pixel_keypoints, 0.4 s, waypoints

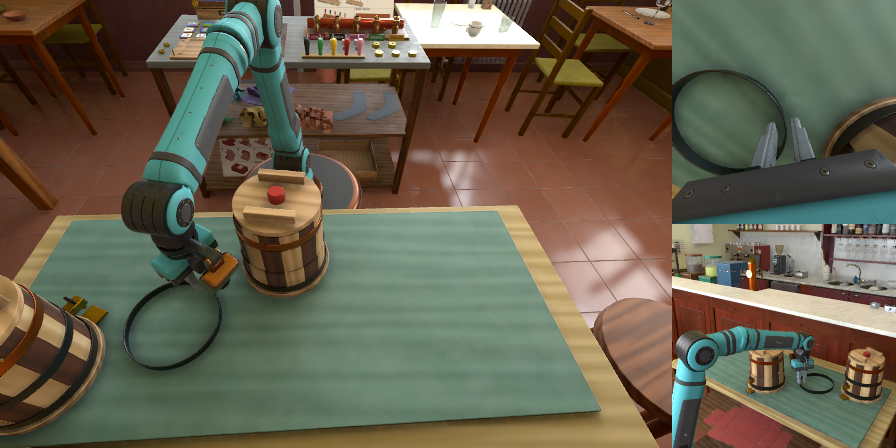R -290 119 679, -3 64 77, 49 -66 57, 20. Base. Camera 661, 3 -64 -76

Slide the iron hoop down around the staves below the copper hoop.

R352546541 B500500500
